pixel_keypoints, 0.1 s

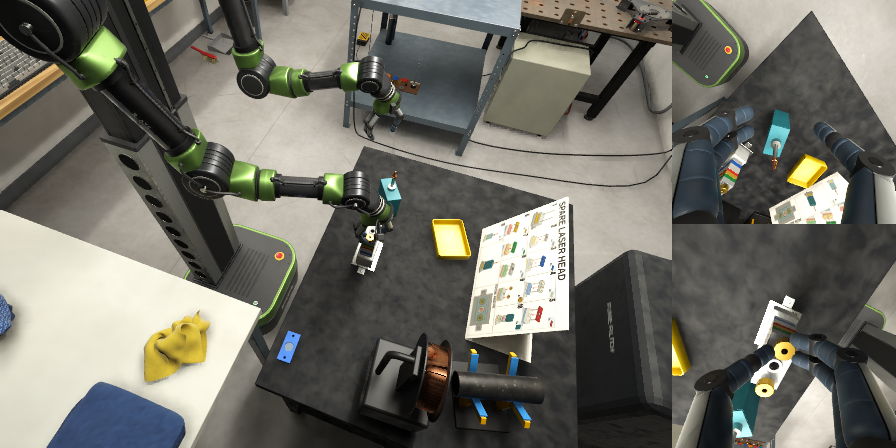R 103 37 1052, -7 56 83, -99 9 -14, 16, tips 0 -19 143, 12 15 145, -12 15 145. L 154 -311 1181, -3 55 83, 92 -31 24, 66, tips 0 42 145, 12 -41 147, -12 -41 147. Base. Camera 1054, 4 -56 -83

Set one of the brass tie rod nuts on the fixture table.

R540482500536517499530518502t500536477i500471485m500470484 L550315500557356501532366499t500500500i500499500m500499500 B500500500
